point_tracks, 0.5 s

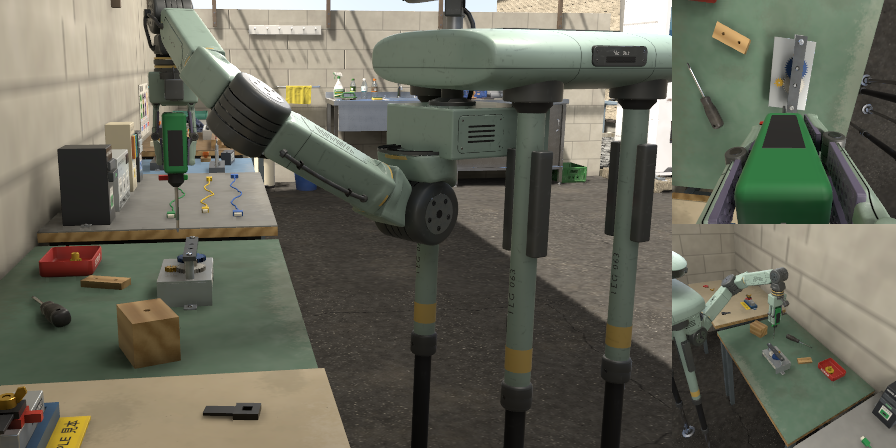R -292 -126 1388, -1 98 21, 97 -4 25, 41. Base. Camera 444, 0 -98 -21
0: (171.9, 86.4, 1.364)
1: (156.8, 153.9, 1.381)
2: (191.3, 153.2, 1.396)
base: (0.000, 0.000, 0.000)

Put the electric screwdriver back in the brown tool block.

0: (156.7, 94.5, 1.249)
1: (143.7, 168.2, 1.264)
2: (175.3, 166.9, 1.282)
